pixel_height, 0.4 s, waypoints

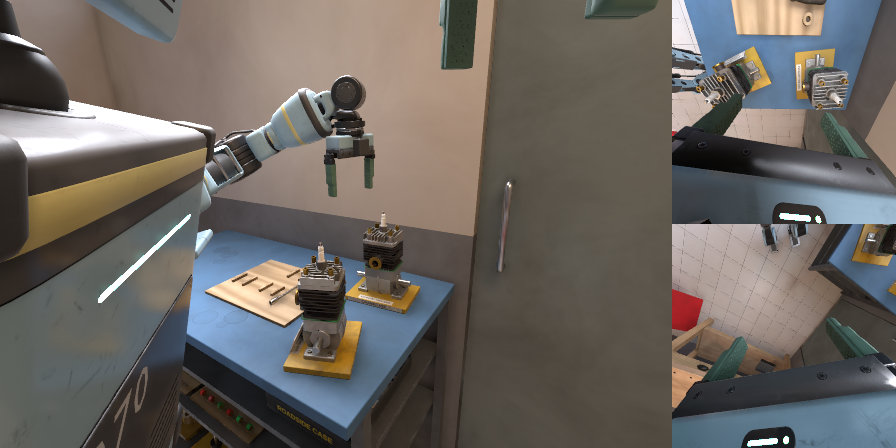R 95 -45 195, 0 100 0, -14 0 99, 110. L 31 149 774, 0 100 0, 74 0 67, 110. Base. Camera 489, -1 30 96, 100 4 0

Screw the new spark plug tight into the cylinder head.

done
